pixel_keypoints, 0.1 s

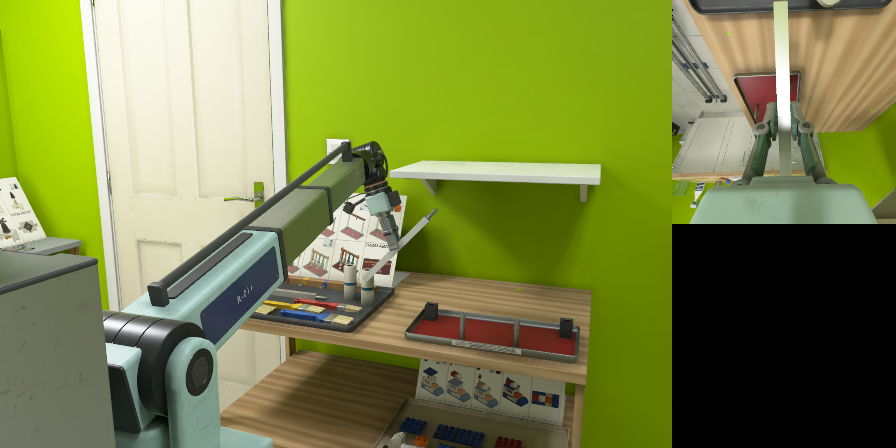R 149 48 1487, 32 95 6, 40 -19 90, 15. Base. Camera 1337, -2 -98 -19

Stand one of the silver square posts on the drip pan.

R565463480585529479587527470
